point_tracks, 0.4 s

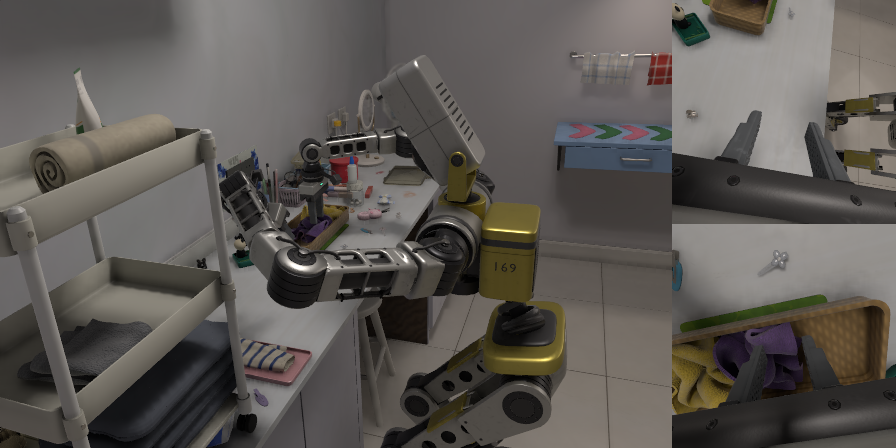R -58 -23 1772, 7 90 42, -37 42 -83, 40. L -132 29 1341, 32 47 83, 92 6 -39, 49. Base. Camera 1492, -6 -93 -37
0: (312.3, 178.3, 1.721)
1: (319.6, 211.4, 1.797)
2: (311.8, 219.4, 1.747)
10: (255.1, 210.1, 1.242)
11: (290.8, 236.5, 1.328)
12: (264.3, 234.5, 1.355)
base: (0.000, 0.000, 0.000)

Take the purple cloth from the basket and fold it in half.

0: (310.5, 187.3, 1.716)
1: (318.7, 219.0, 1.795)
2: (310.5, 228.3, 1.744)
10: (255.1, 210.1, 1.242)
11: (290.9, 236.5, 1.328)
12: (264.4, 234.4, 1.355)
